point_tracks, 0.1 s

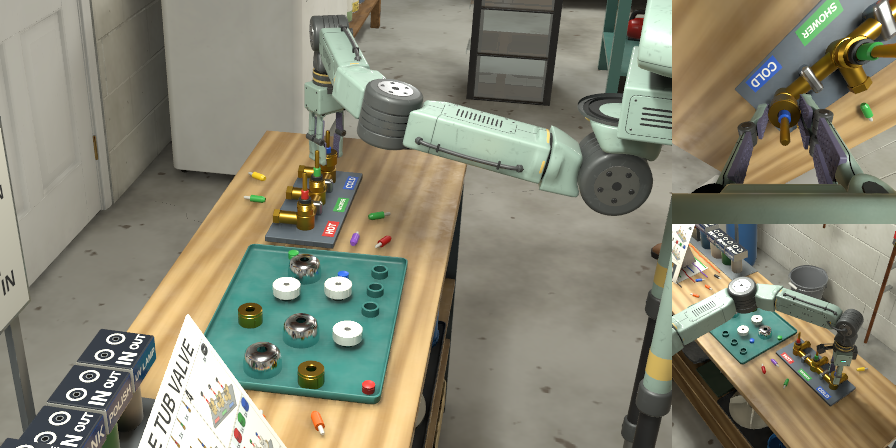R -16 -150 1941, -1 88 47, -79 28 -54, 38. Camera 869, 1 -88 -47
0: (327.6, 94.0, 1.885)
1: (338.2, 146.3, 1.957)
2: (315.5, 153.0, 1.926)

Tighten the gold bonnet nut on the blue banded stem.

0: (327.7, 94.0, 1.885)
1: (336.4, 146.9, 1.955)
2: (317.5, 152.4, 1.928)
